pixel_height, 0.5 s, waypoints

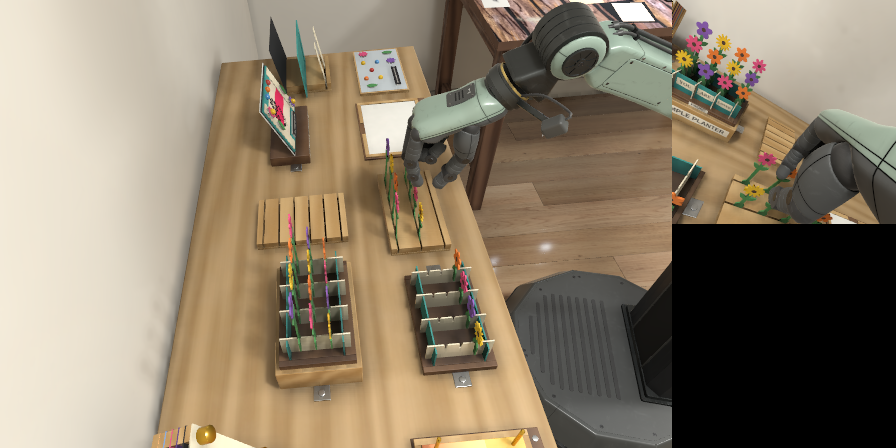R 117 512 536, -12 99 -1, -98 -11 13, 3, tips 19 40 148, 21 73 150, 8 52 89, -13 48 80. Base. Camera 658, -4 75 66, 100 6 0

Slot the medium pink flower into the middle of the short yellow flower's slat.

R417174121501500500500t501500500i500500500m500500500r500500500 B500500500
